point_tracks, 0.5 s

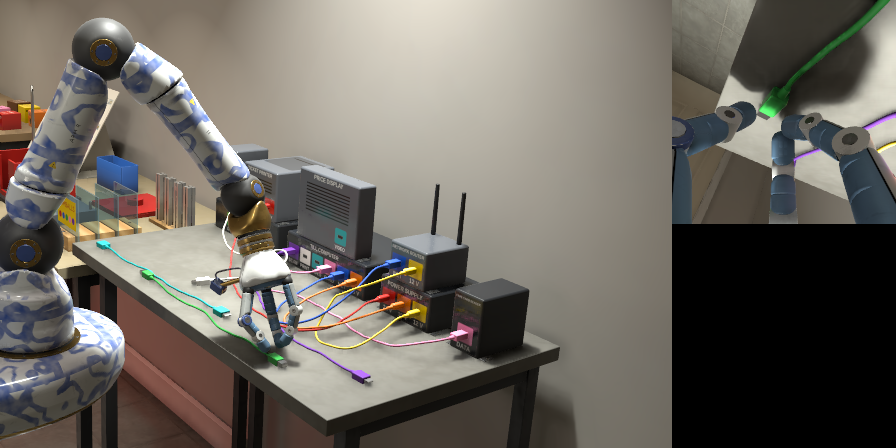R -92 191 1526, 26 96 -11, 76 -14 63, 15, tips 0 -32 146, 7 2 146, -6 3 145. Base. Camera 653, 6 -96 -28
0: (261.4, 268.6, 1.539)
1: (271.2, 340.5, 1.515)
2: (288.1, 336.0, 1.537)
3: (0.000, -0.032, 0.146)
4: (0.007, 0.002, 0.146)
5: (-0.006, 0.003, 0.145)
base: (0.000, 0.000, 0.000)

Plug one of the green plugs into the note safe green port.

0: (261.8, 274.6, 1.547)
1: (271.6, 346.1, 1.523)
2: (286.9, 342.3, 1.541)
4: (0.004, 0.002, 0.144)
5: (-0.004, 0.002, 0.144)
